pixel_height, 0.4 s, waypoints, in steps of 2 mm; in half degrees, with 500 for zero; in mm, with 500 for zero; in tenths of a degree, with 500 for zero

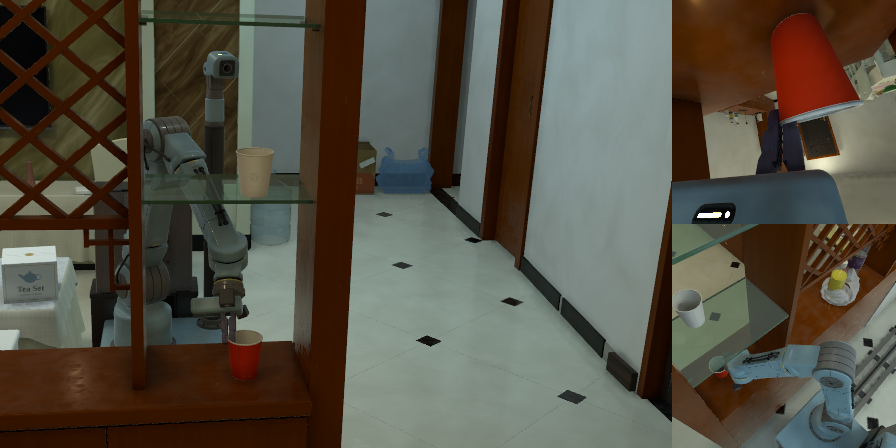R -184 766 1670, 10 75 -65, 99 -9 5, 2. Base. Camera 1839, 1 29 96, 100 -5 0

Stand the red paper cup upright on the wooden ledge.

R227330543500500500498 B500500500
